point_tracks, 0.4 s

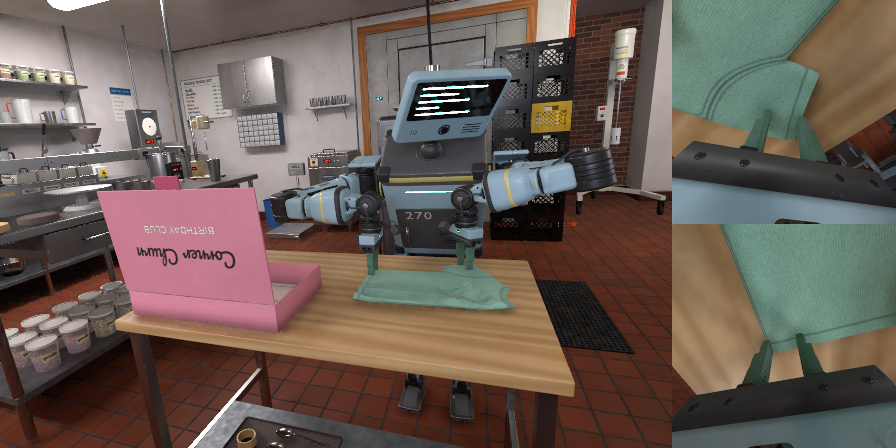R 116 140 1171, 7 97 23, -34 24 -91, 34. L 398 122 1155, 7 97 23, -25 -21 95, 36. Base. Camera 436, -7 -97 -24
0: (370.2, 230.6, 1.144)
1: (374.1, 264.6, 1.196)
2: (369.8, 270.6, 1.147)
10: (464.5, 224.7, 1.127)
11: (458.9, 259.6, 1.181)
12: (469.2, 265.3, 1.129)
base: (0.000, 0.000, 0.000)

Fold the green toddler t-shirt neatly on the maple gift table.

0: (369.7, 231.9, 1.140)
1: (373.4, 266.5, 1.188)
2: (370.0, 271.3, 1.150)
10: (465.0, 226.1, 1.123)
11: (460.9, 261.7, 1.171)
12: (468.8, 266.0, 1.131)
